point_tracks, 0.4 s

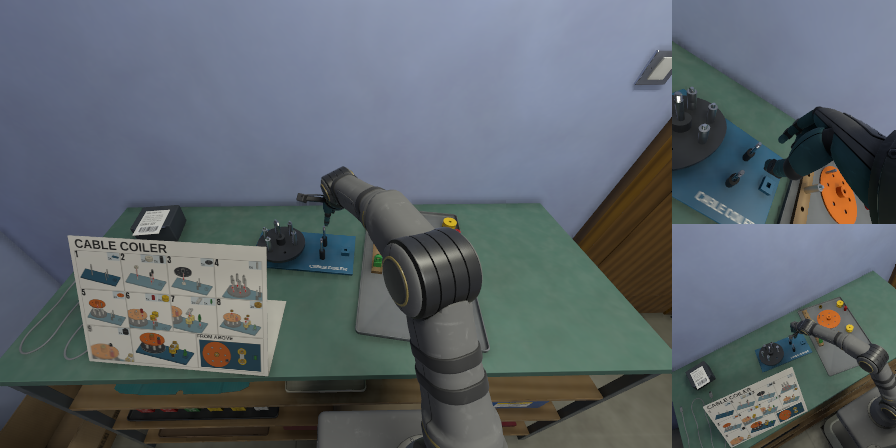R -22 -18 786, -18 72 67, 16 -66 74, 17, tips 13 19 105, 13 60 106, 5 36 62. Base. Camera 676, 0 -74 -68
0: (334.6, 181.7, 0.705)
1: (326.0, 220.8, 0.772)
2: (328.3, 212.4, 0.800)
3: (0.013, 0.019, 0.105)
4: (0.013, 0.060, 0.106)
5: (0.005, 0.036, 0.062)
base: (0.000, 0.000, 0.000)

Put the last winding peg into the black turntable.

0: (382.0, 186.5, 0.719)
1: (368.4, 222.9, 0.791)
2: (372.1, 215.0, 0.817)
3: (0.013, 0.018, 0.105)
5: (0.005, 0.037, 0.062)
